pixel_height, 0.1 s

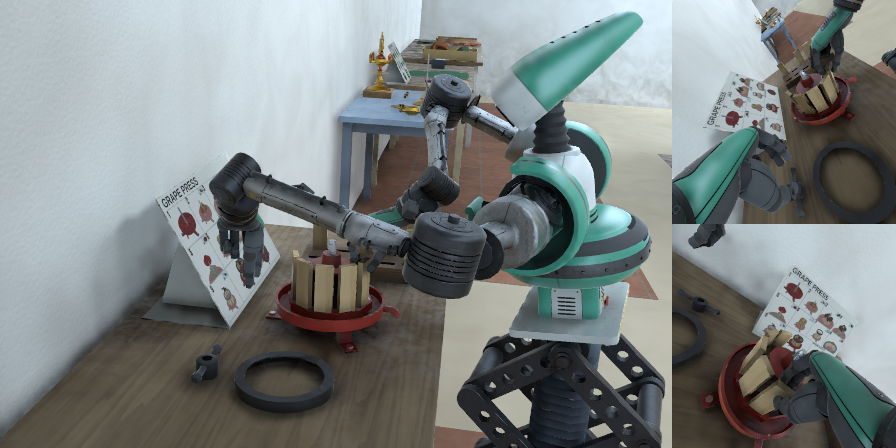R 86 547 1383, -12 99 4, -91 -12 40, 12, tips 16 39 124, 22 67 127, 3 66 127, -10 40 66, -21 39 60. L -124 485 1161, 0 100 0, 3 0 -100, 30, tips 15 -25 125, 23 -69 125, 6 -70 125, -10 -40 67, -22 -39 60. Base. Camera 697, 1 32 95, 100 -4 0

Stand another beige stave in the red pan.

R367264151500500500517t499487500i500505499m502506499r500501500l500500499 L250273213500500500501t500500500i500500500m499501500r500499500l500500500 B500500500
